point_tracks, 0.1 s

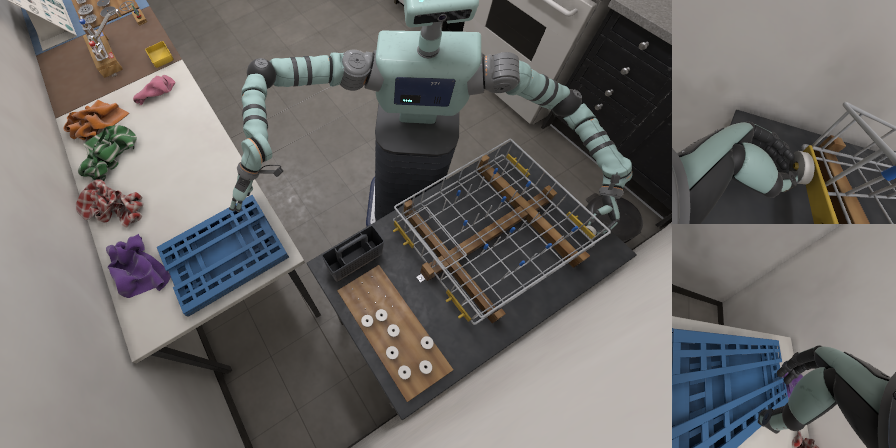R -295 -73 1183, -22 28 93, -47 81 -35, 45, tips 13 10 105, 20 68 105, 6 68 105. L 849 12 1235, -76 63 17, -62 -77 12, 11, tips 11 -29 103, 20 -55 105, 5 -51 105. Base. Camera 2101, -10 -44 -89
0: (240.9, 185.6, 1.071)
1: (247.3, 191.9, 1.195)
2: (235.8, 208.1, 1.172)
3: (0.013, 0.010, 0.105)
4: (0.020, 0.068, 0.105)
5: (0.006, 0.068, 0.105)
10: (624.2, 203.2, 1.215)
11: (588.7, 222.9, 1.237)
12: (595.3, 230.2, 1.233)
13: (0.011, -0.029, 0.103)
14: (0.020, -0.055, 0.105)
15: (0.005, -0.051, 0.105)
base: (0.000, 0.000, 0.000)

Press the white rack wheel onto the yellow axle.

0: (239.9, 187.0, 1.073)
1: (246.5, 193.0, 1.197)
2: (235.0, 209.2, 1.174)
3: (0.013, 0.010, 0.104)
10: (622.1, 204.8, 1.213)
11: (587.6, 225.7, 1.236)
12: (591.8, 230.4, 1.233)
13: (0.015, -0.046, 0.097)
14: (0.019, -0.046, 0.102)
15: (0.004, -0.043, 0.101)
base: (0.000, 0.000, -0.001)
